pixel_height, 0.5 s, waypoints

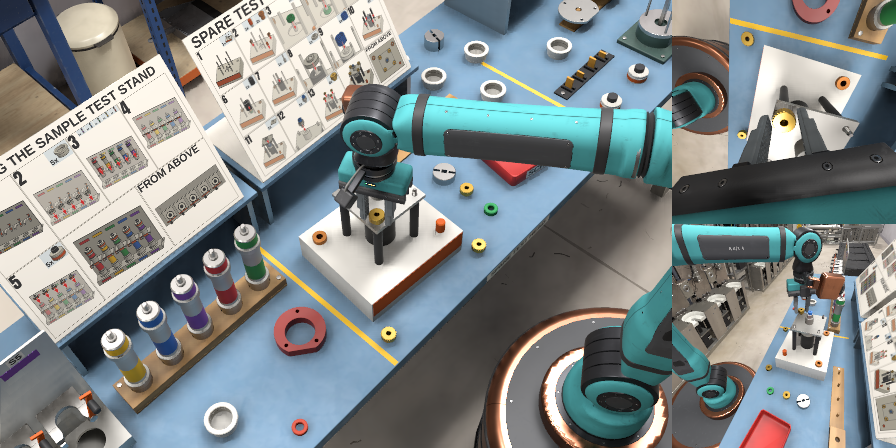R -6 1007 766, -1 100 -1, -94 0 35, 33. Camera 1216, -6 80 60, 100 7 0

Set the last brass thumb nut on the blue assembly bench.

R376213209500510499467
